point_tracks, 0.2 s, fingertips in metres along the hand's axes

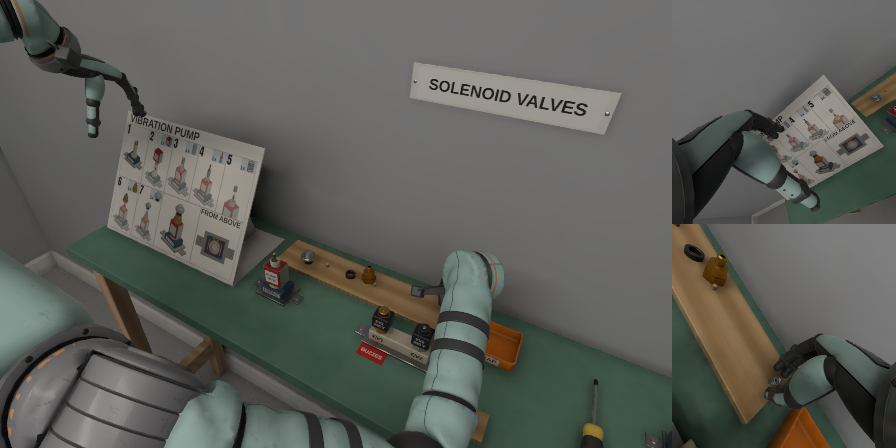R 215 165 793, -1 81 58, 23 -57 79, 22, tips 13 22 105, 20 56 106, 5 57 105. L -356 -169 656, -1 82 58, -34 54 -77, 81, tips 13 10 103, 18 -89 104, 3 -90 105. Base. Camera 617, 1 -81 -58
0: (455.5, 260.6, 0.723)
1: (443.9, 314.7, 0.776)
2: (444.2, 299.1, 0.809)
3 thumb: (0.013, 0.022, 0.105)
4 index: (0.020, 0.056, 0.106)
5 middle: (0.005, 0.057, 0.105)
10: (91.9, 40.1, 0.587)
11: (91.7, 130.8, 0.618)
12: (138.8, 109.5, 0.695)
13 thumb: (0.013, 0.010, 0.103)
14 index: (0.018, -0.089, 0.104)
15 middle: (0.003, -0.090, 0.105)
base: (0.000, 0.000, 0.000)

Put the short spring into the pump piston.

0: (455.4, 260.5, 0.723)
1: (443.9, 313.1, 0.779)
2: (444.2, 300.5, 0.806)
3 thumb: (0.013, 0.028, 0.105)
4 index: (0.020, 0.050, 0.106)
5 middle: (0.005, 0.052, 0.105)
10: (92.0, 40.1, 0.587)
11: (91.7, 130.7, 0.618)
12: (138.9, 109.6, 0.695)
